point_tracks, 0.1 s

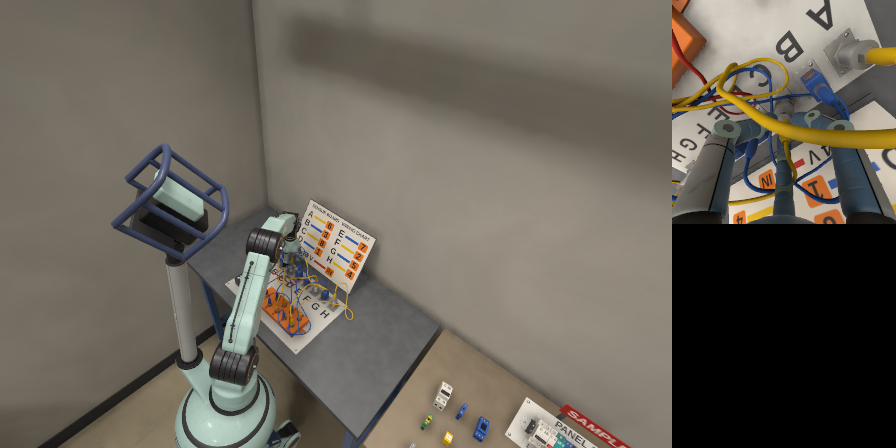R -220 177 1499, -8 77 64, 38 -57 73, 20, tips 0 -17 147, 16 10 146, -16 10 147. Base. Camera 1191, 7 -77 -64
0: (289.5, 241.4, 1.422)
1: (287.9, 262.1, 1.484)
2: (291.9, 256.7, 1.513)
3: (0.000, -0.017, 0.147)
4: (0.016, 0.010, 0.146)
5: (-0.016, 0.010, 0.147)
base: (0.000, 0.000, 0.000)

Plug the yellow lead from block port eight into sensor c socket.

0: (289.5, 241.5, 1.423)
1: (288.3, 261.6, 1.488)
2: (291.5, 257.4, 1.511)
3: (0.000, -0.012, 0.147)
4: (0.013, 0.007, 0.146)
5: (-0.012, 0.007, 0.147)
